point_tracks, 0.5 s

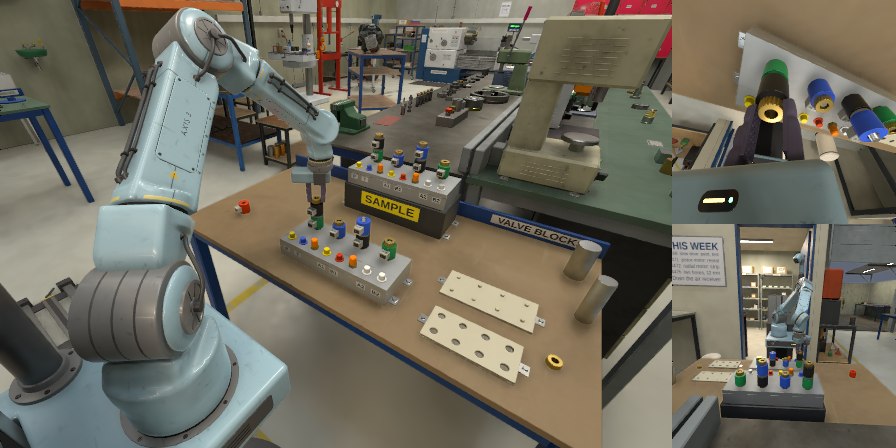R -43 -76 866, 0 83 55, 100 1 -1, 27. Base. Camera 572, 0 -84 -55
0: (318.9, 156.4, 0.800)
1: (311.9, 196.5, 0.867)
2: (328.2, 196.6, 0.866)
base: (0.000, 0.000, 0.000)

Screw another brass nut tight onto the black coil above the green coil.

0: (318.8, 157.6, 0.797)
1: (316.7, 197.2, 0.866)
2: (323.2, 198.3, 0.861)
